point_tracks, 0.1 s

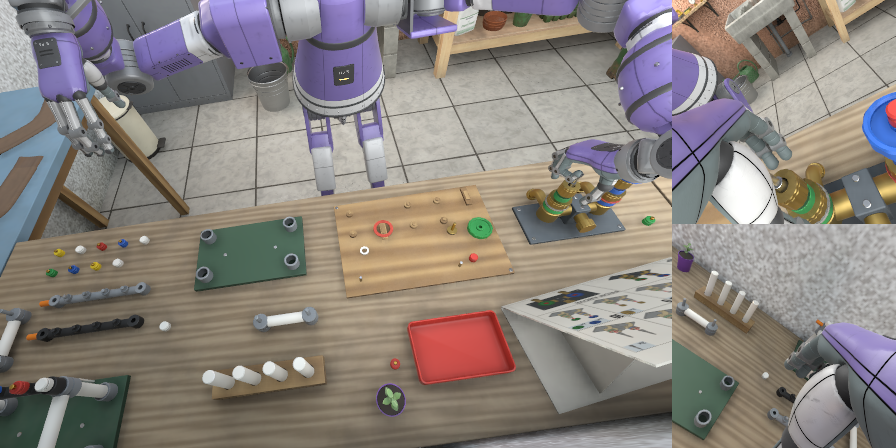R -391 -175 559, 10 52 85, 14 84 -53, 96, tips 15 -12 123, 21 106 124, 4 106 125, -13 107 122. L 464 -75 629, 9 52 85, 29 80 -53, 58, tips 15 -11 124, 24 -83 125, 6 -83 125, -10 -41 66. Base. Camera 663, -9 -52 -85
0: (52.5, 56.3, 0.457)
1: (117.9, 101.3, 0.590)
2: (102.4, 146.2, 0.528)
3: (0.015, -0.012, 0.123)
4: (0.021, 0.106, 0.124)
5: (0.004, 0.106, 0.125)
6: (-0.013, 0.107, 0.122)
10: (610.8, 139.0, 0.527)
11: (585.9, 199.8, 0.608)
12: (559.0, 170.5, 0.649)
13: (0.015, -0.011, 0.124)
14: (0.024, -0.083, 0.125)
15: (0.006, -0.083, 0.125)
16: (-0.010, -0.041, 0.066)
base: (0.000, 0.000, 0.000)

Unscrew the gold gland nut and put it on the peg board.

0: (52.5, 56.4, 0.457)
1: (117.9, 101.4, 0.590)
2: (102.4, 146.3, 0.528)
10: (610.9, 139.0, 0.527)
11: (584.4, 198.1, 0.611)
12: (560.3, 172.0, 0.647)
13: (0.015, -0.017, 0.124)
14: (0.024, -0.078, 0.125)
15: (0.006, -0.077, 0.125)
16: (-0.010, -0.040, 0.065)
